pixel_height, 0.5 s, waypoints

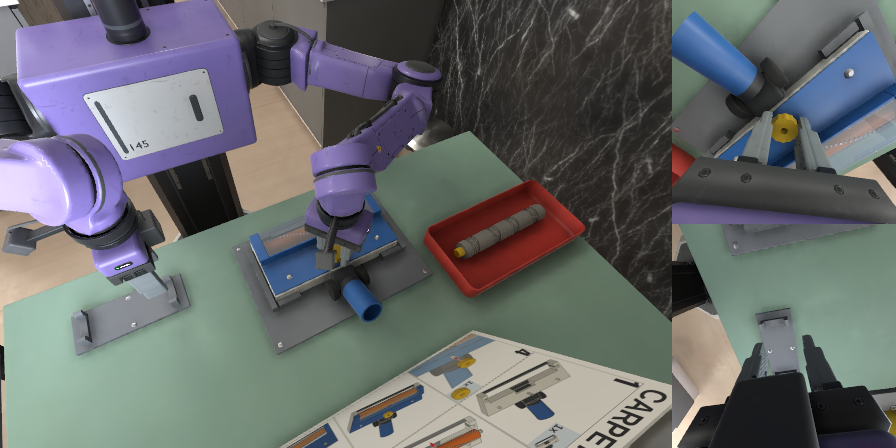R -247 477 224, 0 100 0, 48 0 -88, 47. L 27 544 304, 0 100 0, -92 0 40, 31. Base. Camera 599, 4 83 56, 100 -5 0

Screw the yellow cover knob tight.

R150272121500500500500 L334252055500453500511 B500500500
